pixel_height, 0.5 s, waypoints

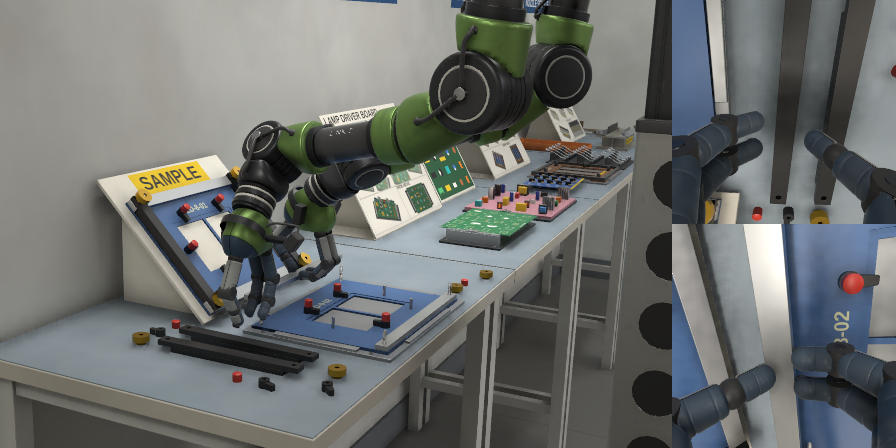R -52 422 1466, -16 98 7, 88 17 -45, 11, tips 0 -14 128, 12 13 129, -12 13 130. L -118 417 1254, 0 100 0, -47 -1 -88, 31, tips 0 24 145, 12 -23 146, -12 -23 146. Base. Camera 468, 1 22 98, 100 -3 0

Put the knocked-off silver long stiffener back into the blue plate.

R304279042500499500489t500518487i500487492m500486492 L246311052500500500501t500500500i500500500m500500500 B500500500
